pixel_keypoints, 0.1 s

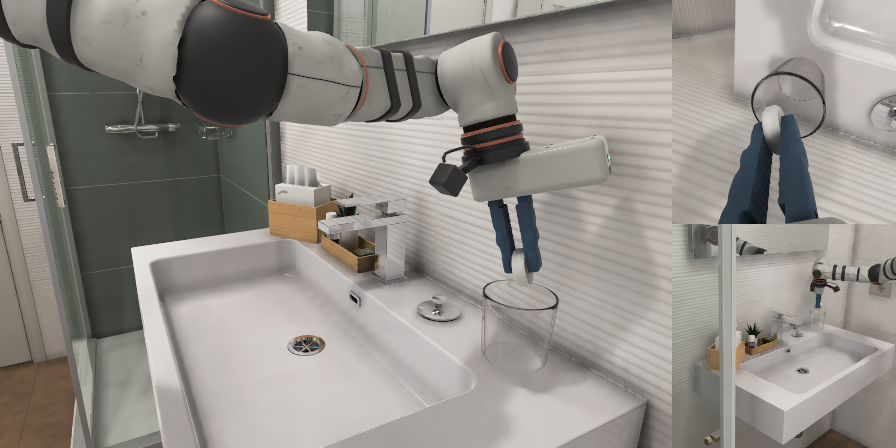R 200 40 497, 24 96 13, -80 12 59, 12. Camera 1170, -1 -96 -28

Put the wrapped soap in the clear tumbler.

R656395501690551503664553498
